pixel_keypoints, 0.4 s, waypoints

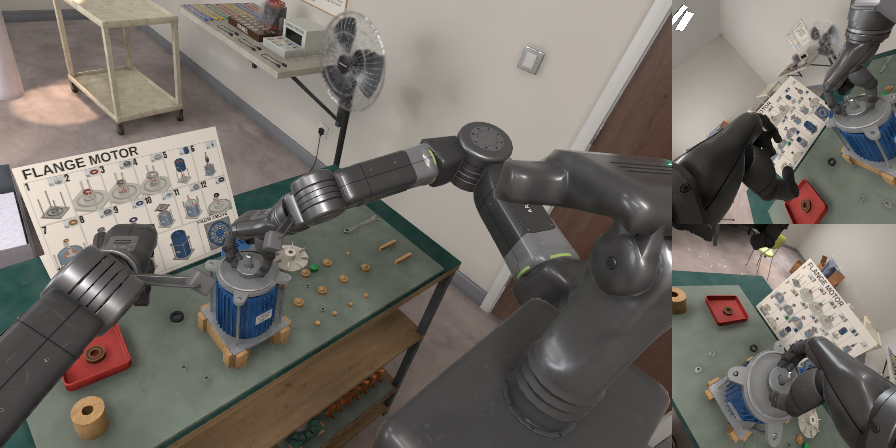R -161 75 819, -17 76 63, -90 -38 22, 37, tips 16 21 124, 23 72 125, 6 73 126, -10 43 56, -22 42 51. L -282 74 665, -22 50 84, 11 87 -48, 25, tips 16 -19 107, 16 -74 108, 6 -44 74, -10 -40 66, -22 -39 60. Base. Camera 1664, 17 -76 -62

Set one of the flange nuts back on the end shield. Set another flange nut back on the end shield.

R416490507423571508403557504t501520495i499491498m500490497r500500500l500500500 L299515500311595498314550501t500500500i500500500m500500499r500500500l501499499 B500500500
